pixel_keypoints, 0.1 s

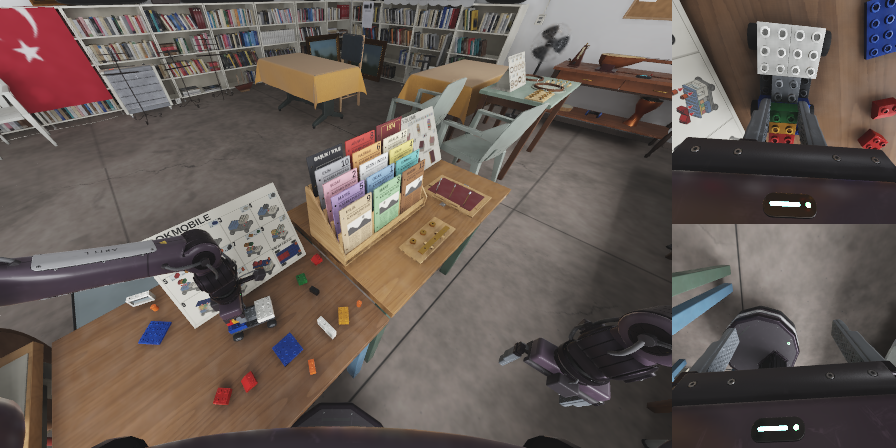R 450 353 511, 0 70 71, 77 45 -44, 110. L -274 259 652, -1 70 71, 38 66 -64, 30. Base. Head 0 46. Camera 717, 0 -70 -72

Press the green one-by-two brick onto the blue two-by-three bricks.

R734709499664698499729763499 L392601501407647493405616508 B500500500 E501501
